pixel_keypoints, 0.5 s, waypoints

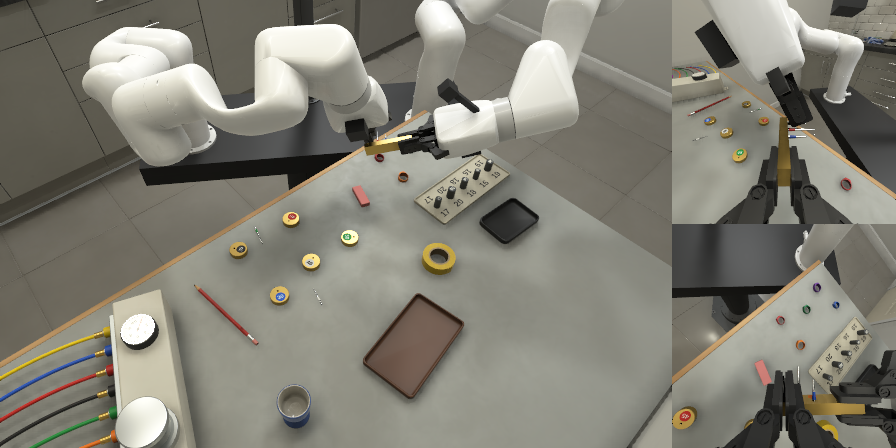R 58 -176 892, 26 22 94, 96 -12 -23, 2. L 144 -155 887, -94 18 29, 4 -77 63, 11. Camera 757, 0 -63 -77

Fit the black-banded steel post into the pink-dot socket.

R515313503525359501533357503 L639353500574369497574380504
